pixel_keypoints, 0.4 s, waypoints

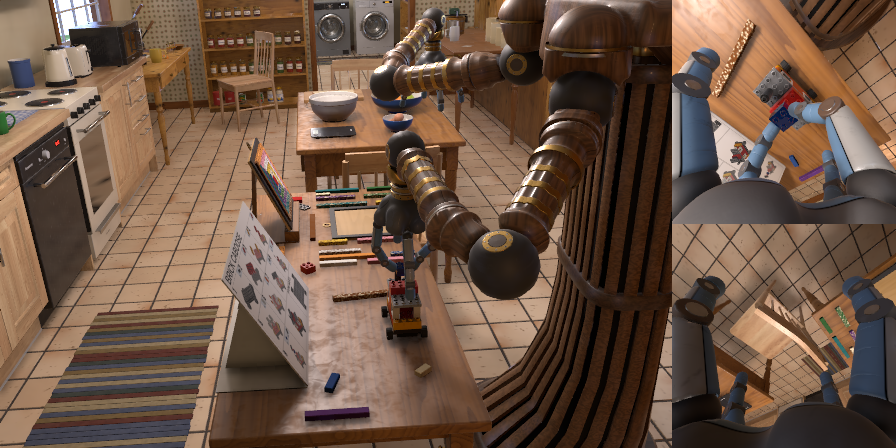R 351 -452 2355, 4 92 39, -99 10 -11, 195, tips 0 -110 179, 109 0 179, 0 109 179, -109 0 179. L 155 92 1477, 4 87 50, 100 -5 1, 26, tips 0 22 178, 116 0 177, 0 -23 178, -115 0 177. Base. Camera 1598, -4 -92 -39

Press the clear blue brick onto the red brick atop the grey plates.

R595265500t500500500i500500500m500500500r500500500 L567500504573566503559568504t500484492i500500500m500522488r500500500 B500500500
